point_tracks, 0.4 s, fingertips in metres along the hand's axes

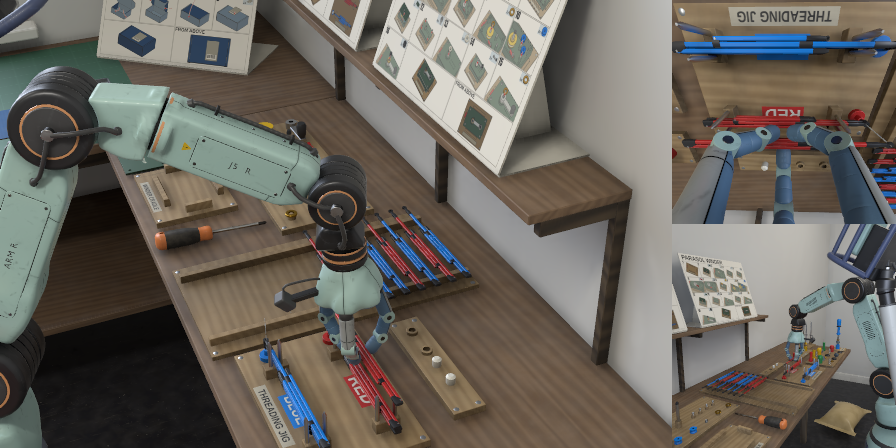R 27 172 1370, 10 84 53, 14 -54 83, 16, tips 0 -14 145, 12 6 145, -19 10 147. Base. Camera 952, -4 -85 -53
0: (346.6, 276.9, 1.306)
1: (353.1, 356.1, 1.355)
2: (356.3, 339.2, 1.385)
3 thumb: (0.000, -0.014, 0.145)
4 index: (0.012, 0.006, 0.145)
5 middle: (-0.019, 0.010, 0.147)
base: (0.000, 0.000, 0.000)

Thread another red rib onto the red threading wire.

0: (345.0, 277.6, 1.308)
1: (352.6, 353.6, 1.362)
2: (354.7, 343.6, 1.380)
3 thumb: (0.000, -0.011, 0.144)
4 index: (0.008, 0.006, 0.144)
5 middle: (-0.011, 0.006, 0.144)
